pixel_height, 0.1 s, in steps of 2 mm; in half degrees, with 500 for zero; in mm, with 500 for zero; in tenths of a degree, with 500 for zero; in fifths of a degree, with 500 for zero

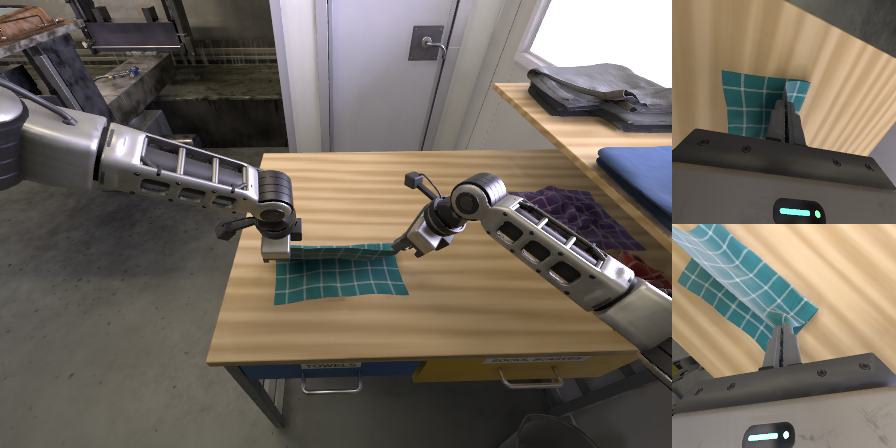R 134 461 388, -39 88 28, 58 -1 82, 2. L -118 468 379, -11 95 29, -6 -30 95, 2. Base. Head 0 46. Camera 1357, 0 72 70, 100 0 0

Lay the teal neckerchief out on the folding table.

R399256439502504503499 L279261437508500501499 B500500500
